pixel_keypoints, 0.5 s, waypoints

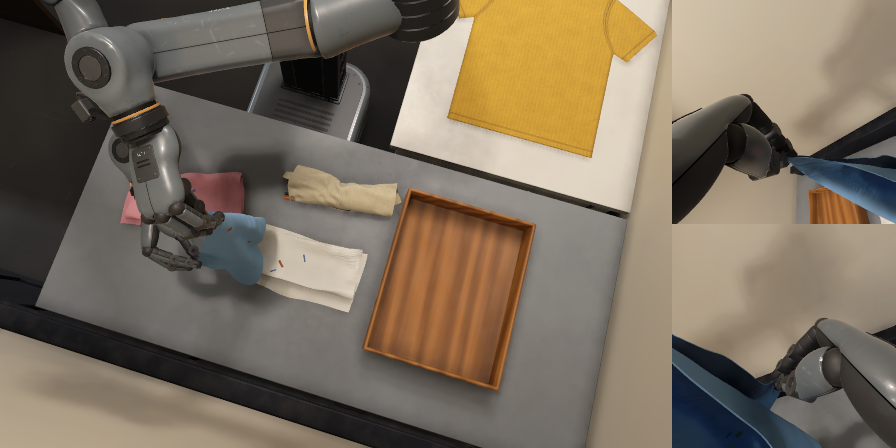R -253 65 893, 77 57 27, -55 82 -17, 0, tips 15 43 123, 24 50 125, 6 48 125, -13 48 121. L -185 -6 673, 44 41 80, -1 -89 45, 0, tips 12 -46 121, 23 -44 123, 6 -53 127, -13 -48 121. Base. Camera 1165, 0 -20 -98

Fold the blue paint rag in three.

R261490440330531470323550467t505526487i499486493m500491495r500500500 L306430499366488505363508505t509480491i500511495m500512494r500500500 B500500500
